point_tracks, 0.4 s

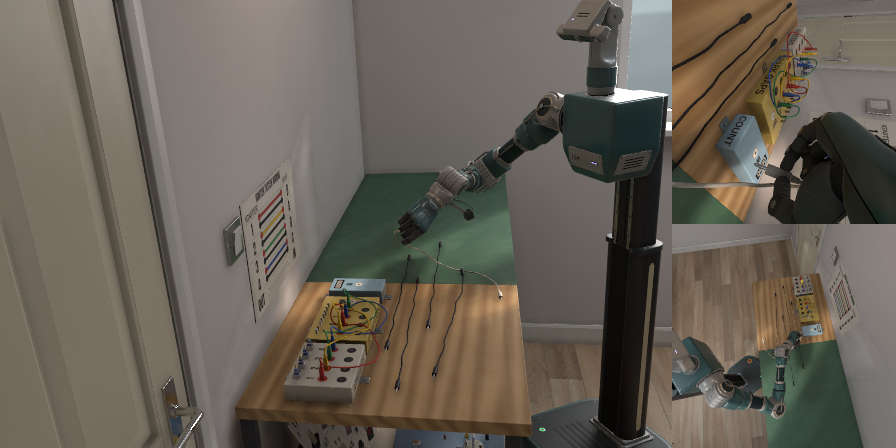R 187 49 1893, -66 62 43, -25 36 -90, 0, tips 18 35 106, 19 55 108, 7 45 63, -10 43 56, -22 41 51. Base. Camera 851, -8 -94 -34
0: (431.1, 213.8, 1.841)
1: (401.2, 238.9, 1.902)
2: (400.1, 241.6, 1.884)
3: (0.018, 0.035, 0.106)
4: (0.019, 0.055, 0.108)
5: (0.007, 0.045, 0.063)
6: (-0.010, 0.043, 0.056)
7: (-0.022, 0.041, 0.051)
base: (0.000, 0.000, 0.000)

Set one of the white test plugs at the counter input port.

0: (415.3, 227.5, 1.803)
1: (383.8, 242.8, 1.882)
2: (380.7, 245.4, 1.866)
3: (0.019, 0.043, 0.102)
4: (0.020, 0.048, 0.104)
5: (0.007, 0.045, 0.064)
6: (-0.010, 0.044, 0.055)
